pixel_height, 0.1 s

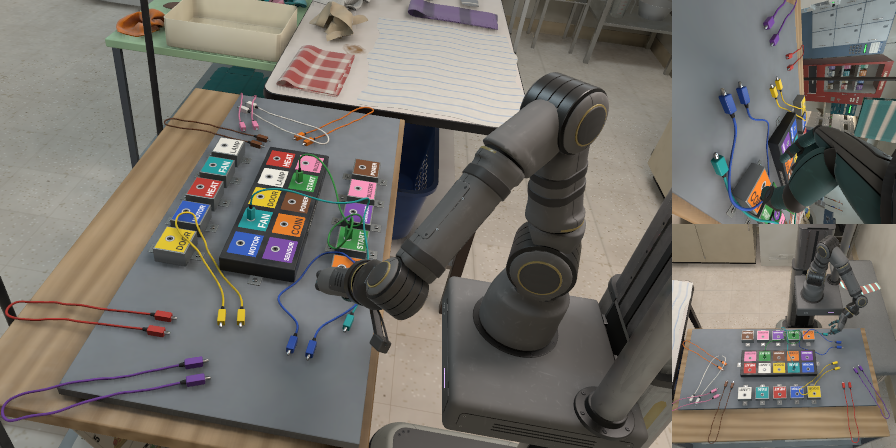R 73 668 647, 27 74 62, -94 6 34, 23, tips 13 15 104, 12 64 105, 6 37 62. Base. Camera 780, 6 63 77, 100 -9 0

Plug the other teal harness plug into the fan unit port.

R348314069500498499500t500500500i500500500m500499500 B500500500
